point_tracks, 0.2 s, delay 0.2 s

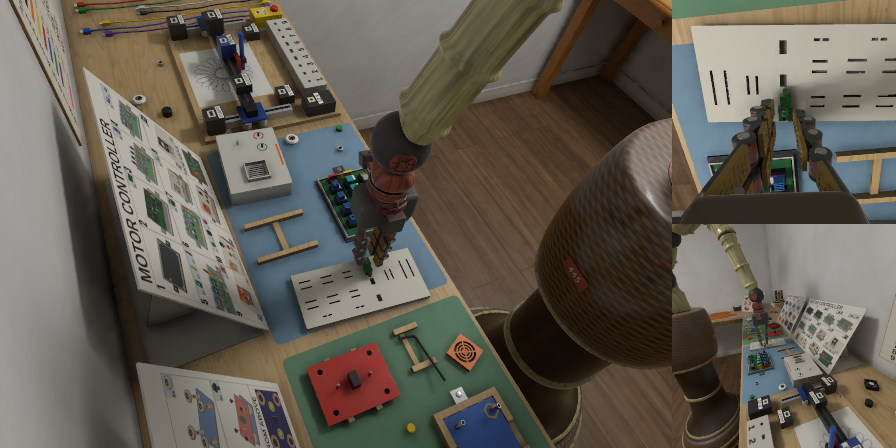R 58 53 840, -10 58 81, -93 23 -28, 20. Base. Camera 755, 10 -58 -81
0: (379.1, 212.5, 0.743)
1: (377.2, 249.9, 0.846)
2: (357.2, 255.2, 0.835)
base: (0.000, 0.000, 0.000)

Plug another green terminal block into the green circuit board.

0: (378.2, 217.5, 0.754)
1: (372.8, 254.4, 0.855)
2: (359.5, 258.0, 0.847)
